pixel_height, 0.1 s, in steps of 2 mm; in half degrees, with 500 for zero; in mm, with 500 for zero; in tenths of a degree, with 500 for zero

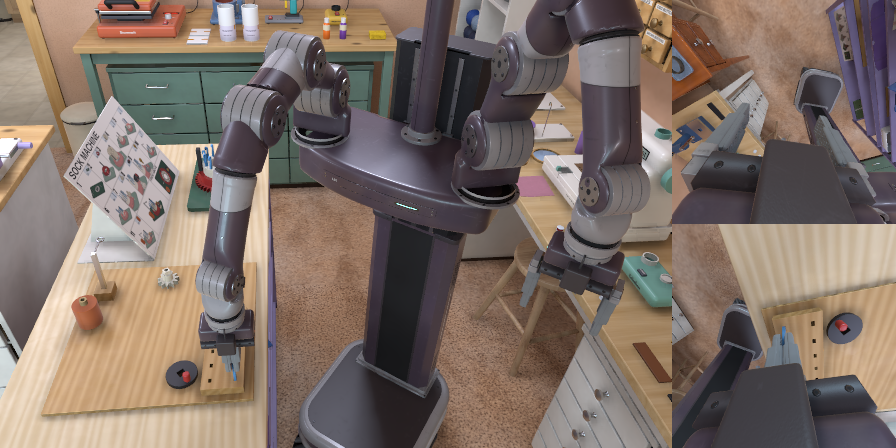R -176 835 624, 0 100 0, -100 0 -10, 4. L 360 584 543, 0 100 0, -85 0 53, 94. Base. Camera 1738, 2 62 79, 100 -3 0

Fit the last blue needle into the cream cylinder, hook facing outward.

R231360454500500500496 L560309577500500500500 B500500500
